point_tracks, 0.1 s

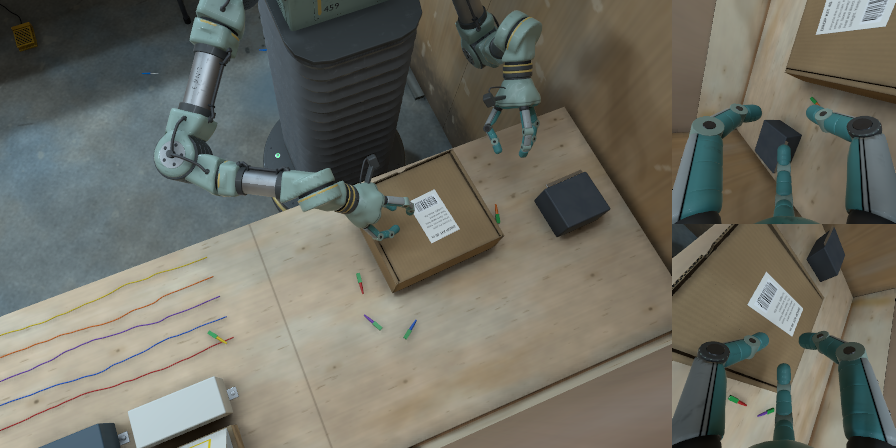R 134 -19 1144, 72 19 66, 42 65 -64, 41, tips 0 -28 147, 24 14 147, -25 14 147. L 399 -169 1167, 9 94 32, -90 -6 44, 59, tips 0 37 147, 32 -19 147, -33 -19 146. Base. Camera 1243, 0 -34 -94
0: (358.4, 202.4, 1.064)
1: (390.1, 205.4, 1.163)
2: (403.7, 223.3, 1.124)
3: (0.000, -0.028, 0.147)
4: (0.024, 0.014, 0.147)
5: (-0.025, 0.014, 0.147)
10: (516.2, 91.1, 1.128)
11: (496.8, 146.6, 1.184)
12: (534.0, 146.6, 1.149)
13: (0.000, 0.037, 0.147)
14: (0.032, -0.019, 0.147)
15: (-0.033, -0.019, 0.146)
base: (0.000, 0.000, 0.000)

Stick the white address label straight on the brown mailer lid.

0: (325.1, 195.7, 1.055)
1: (363.8, 201.7, 1.149)
2: (373.8, 225.3, 1.101)
3: (0.000, -0.034, 0.147)
4: (0.030, 0.017, 0.147)
5: (-0.029, 0.017, 0.147)
10: (515.9, 91.0, 1.128)
11: (496.5, 146.6, 1.184)
12: (533.8, 146.5, 1.149)
14: (0.033, -0.019, 0.147)
